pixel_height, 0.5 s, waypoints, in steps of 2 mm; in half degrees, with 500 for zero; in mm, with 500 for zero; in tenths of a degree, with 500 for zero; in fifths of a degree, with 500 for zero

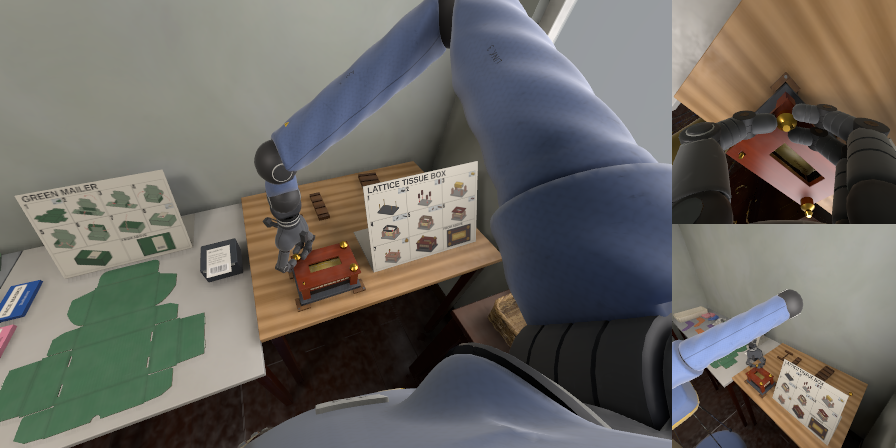R -123 661 441, 0 100 0, 46 0 89, 15, tips 0 -20 158, 15 19 160, -15 16 159. Base. Head -19 48. Camera 1588, 0 75 67, 100 0 0

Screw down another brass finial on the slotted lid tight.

R295258463500611499485t500506498i500495498m500497499 B500500500
